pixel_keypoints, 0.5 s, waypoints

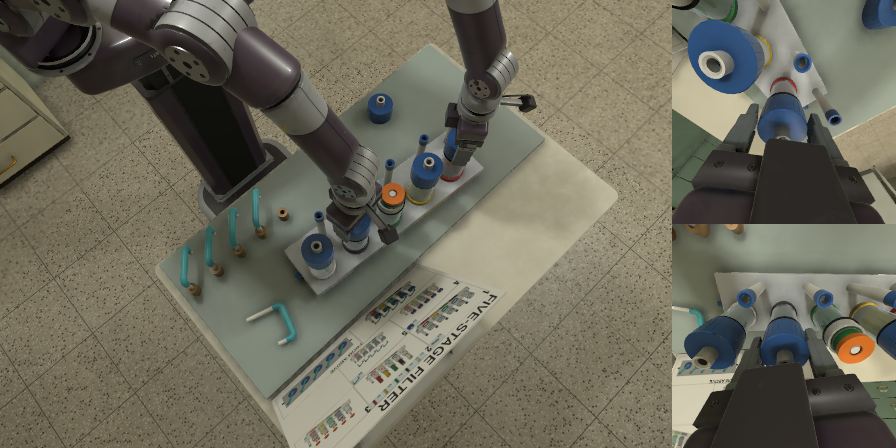R 36 -4 895, 4 33 94, 66 -72 22, 59. L 251 -162 941, 4 32 95, 14 -94 31, 70. Base. Camera 1854, -4 -32 -95

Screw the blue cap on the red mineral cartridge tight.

R517460500500497511536495489 L638329501605360497642397504 B500500500
